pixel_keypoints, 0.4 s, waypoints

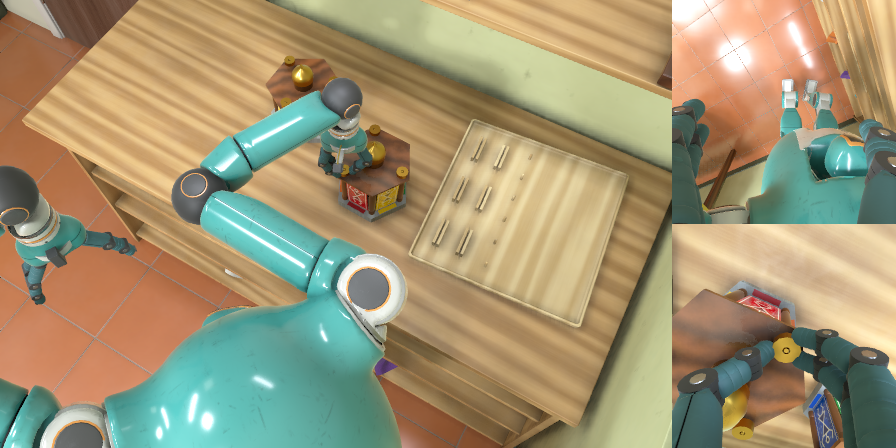R 19 -116 1307, 4 44 90, -99 -8 8, 13, tips 0 -16 145, 12 15 145, -12 14 146. L -391 71 967, 3 45 89, 88 -43 19, 126, tips 0 75 145, 12 -74 147, -12 -74 147. Base. Camera 1257, -3 -45 -89

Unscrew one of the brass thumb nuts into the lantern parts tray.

R507366500515415501502416499t500500500i500500500m500500500 L213517499 B500500500
